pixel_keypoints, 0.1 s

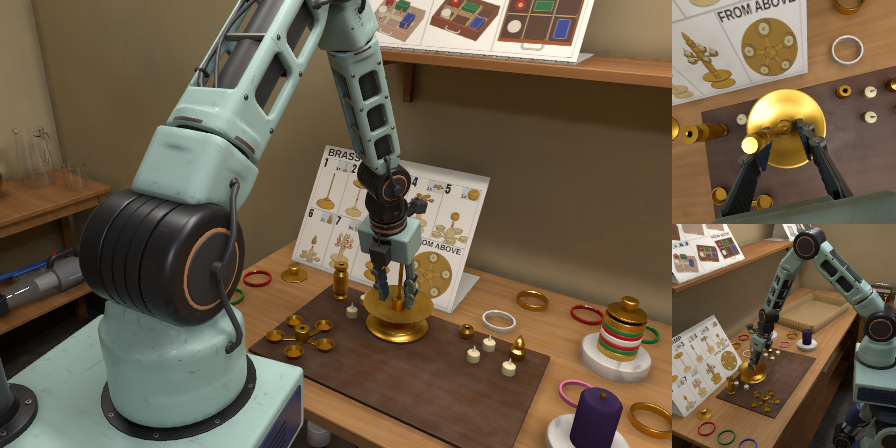R 117 135 1024, 15 74 65, 86 23 -45, 42. Base. Camera 624, 2 -91 -41

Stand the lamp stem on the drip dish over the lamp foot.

R547522478537583480567597480 B500500500
